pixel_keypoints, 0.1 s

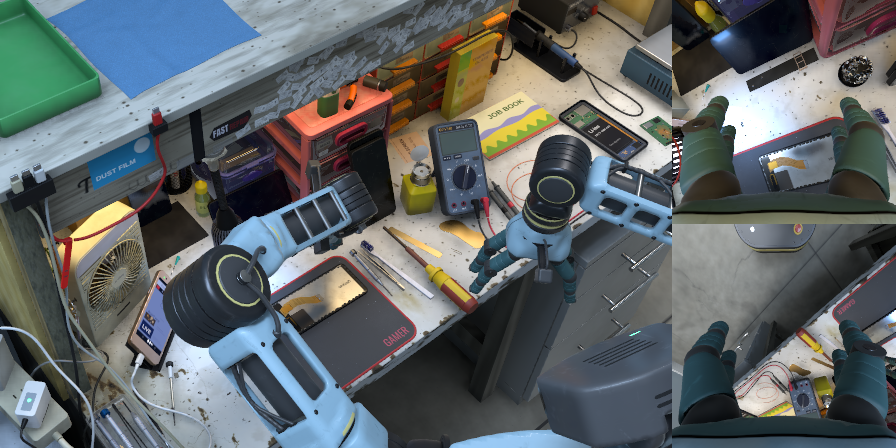R 263 79 1214, -4 65 76, -99 -10 3, 112, tips 19 -66 131, 19 66 131, -19 66 131, -19 -66 131. L -66 18 1394, -37 22 90, 92 -4 38, 112, tips 19 66 131, 19 -66 131, -19 -66 131, -19 66 131. Camera 1158, 4 -65 -76

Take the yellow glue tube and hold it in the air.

R703500500731589500638575500 L480474495479453496412500491i500500500m500500500r500500500
